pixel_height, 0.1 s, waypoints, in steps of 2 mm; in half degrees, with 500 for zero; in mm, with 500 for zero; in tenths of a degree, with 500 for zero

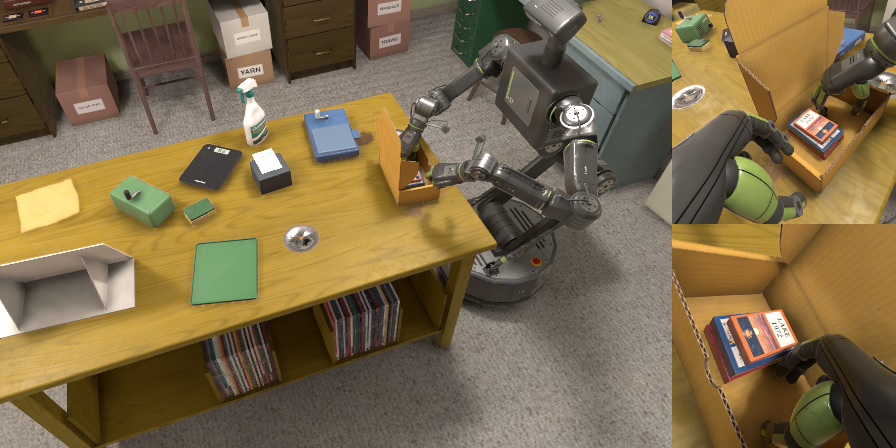R 217 1331 1411, -2 100 4, -67 2 -74, 49, tips 15 15 125, 24 79 126, 6 79 126, -10 41 65, -21 39 59. L 317 1223 1225, 11 89 44, 97 0 -24, 40, tips 15 -19 125, 24 -75 126, 7 -74 125, -10 -40 66, -22 -39 59. Base. Camera 2125, -2 76 65, 100 3 0

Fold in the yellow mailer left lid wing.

R407153420500499500524t501488500i500512500m500512500r500500499l500500500 L441168449493502502496t500499500i500503500m500503500r500500499l500500499 B500499500
